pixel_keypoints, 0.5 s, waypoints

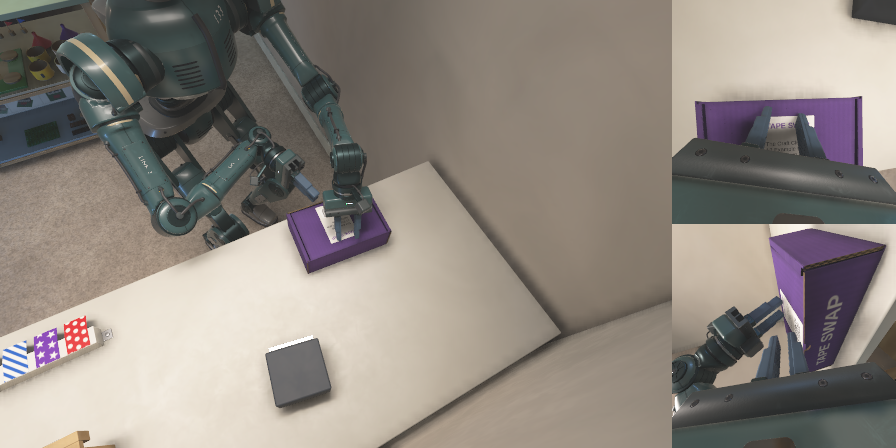R -59 -76 958, 70 70 -12, -19 34 92, 12. L 29 25 925, 3 81 59, -99 12 -12, 34. Base. Camera 915, 4 -48 -88

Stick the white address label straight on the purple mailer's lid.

R431427453465477489462480489 L510454504501516505519513504 B500500500
